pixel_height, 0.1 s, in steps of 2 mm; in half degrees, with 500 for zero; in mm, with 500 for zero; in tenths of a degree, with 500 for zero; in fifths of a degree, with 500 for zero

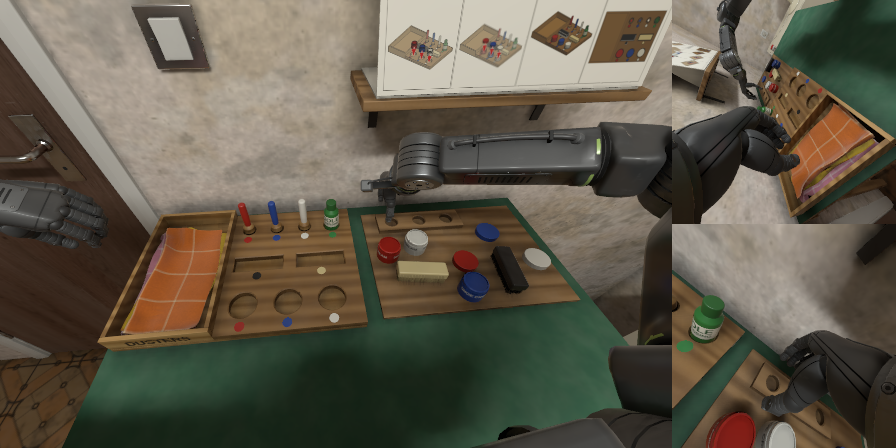R 111 402 435, 1 100 -1, -5 1 100, 54, tips 13 6 105, 18 73 106, 3 73 105, -11 73 102, -23 75 92. L -373 299 251, -4 96 27, -99 -1 -11, 19, tips 16 -28 105, 18 -60 105, 3 -60 105, -10 -61 102, -23 -62 92. Base. Head -12 46. Camera 1298, 0 72 69, 100 0 0

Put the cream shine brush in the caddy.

R386206449500500500501t500499500i500501500m500500500r500500500l500500500 L076241500501500500499t500500500i500500500m500500500r500500500l500500500 B465500500
